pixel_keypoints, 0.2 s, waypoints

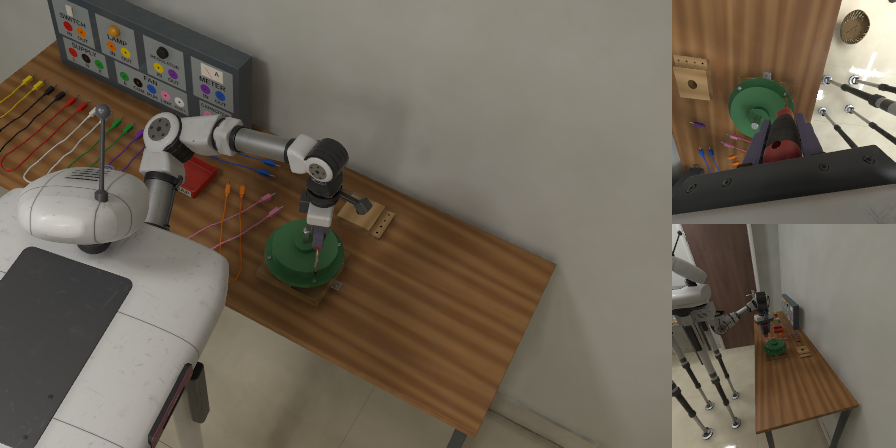R -34 21 1684, -7 62 78, -14 77 -63, 33. Base. Camera 1569, 8 -62 -78

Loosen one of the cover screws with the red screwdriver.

R485458503483509497481520509 B500500500
